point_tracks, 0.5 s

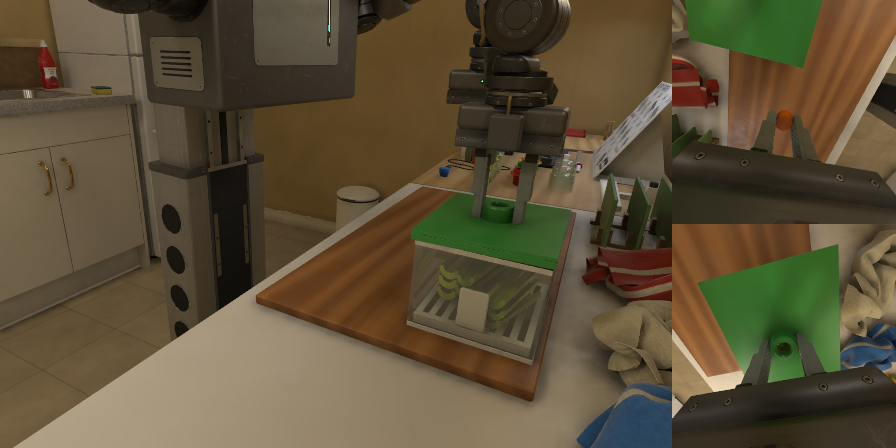R 194 -17 536, -2 94 34, 87 18 -46, 36. L 221 -106 684, -2 94 35, -87 -19 46, 21. Base. Camera 318, 3 -93 -35
0: (513.4, 104.8, 0.496)
1: (474.2, 204.6, 0.549)
2: (522.5, 212.5, 0.523)
10: (491.3, 70.2, 0.642)
11: (466.3, 151.8, 0.694)
12: (493.9, 155.1, 0.675)
base: (0.000, 0.000, 0.000)

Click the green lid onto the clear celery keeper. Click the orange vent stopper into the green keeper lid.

0: (514.5, 110.8, 0.496)
1: (478.6, 210.0, 0.548)
2: (516.5, 217.0, 0.528)
10: (494.4, 71.3, 0.640)
11: (471.9, 153.3, 0.690)
12: (493.3, 156.0, 0.675)
